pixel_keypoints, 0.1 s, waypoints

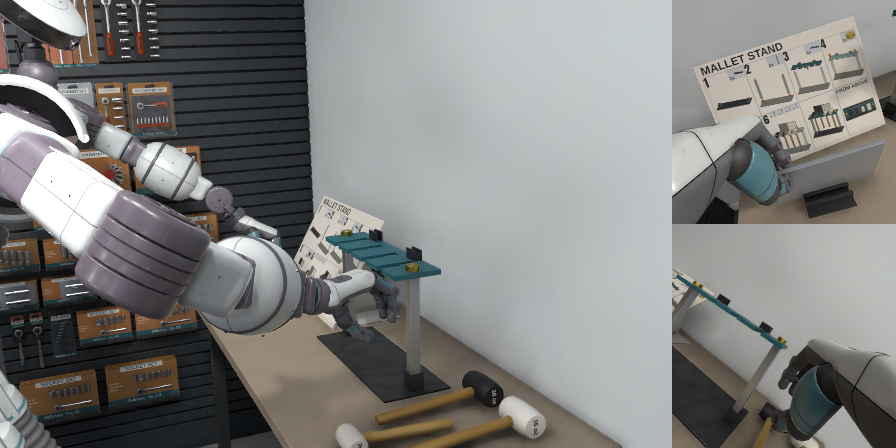R 77 191 1379, 49 71 51, 64 -68 34, 34, tips 21 31 153, 30 85 155, 6 85 154. L -204 131 2141, 14 99 -3, -92 12 -38, 2, tips 22 -45 153, 33 -65 155, 6 -69 154. Base. Camera 693, -4 -98 -22

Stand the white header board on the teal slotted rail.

R509584500t500500500i500500500m500500500 L426501499429560500433560498t503472488i496519491m500509496 B500500500
